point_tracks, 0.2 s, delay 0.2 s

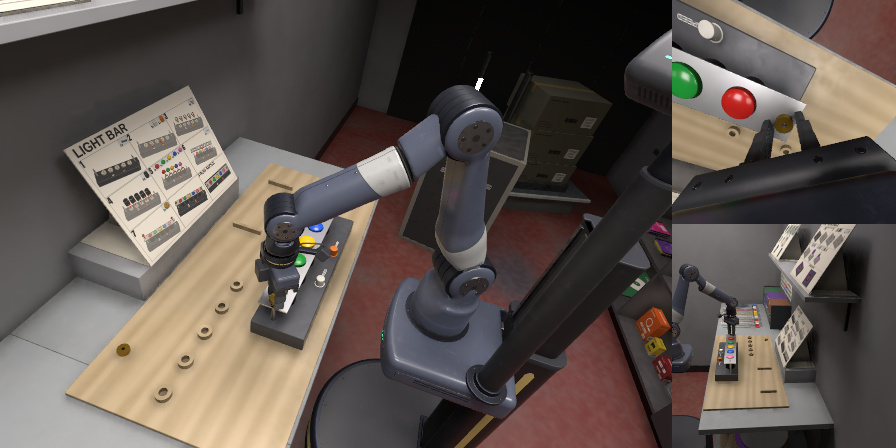R -129 156 813, -16 75 64, 41 64 -65, 33. Base. Camera 795, 17 -76 -63
0: (278.9, 256.8, 0.737)
1: (271.3, 286.5, 0.830)
2: (278.7, 305.3, 0.796)
base: (0.000, 0.000, 0.000)

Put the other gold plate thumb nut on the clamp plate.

0: (279.7, 249.6, 0.725)
1: (271.9, 280.6, 0.818)
2: (279.5, 299.4, 0.784)
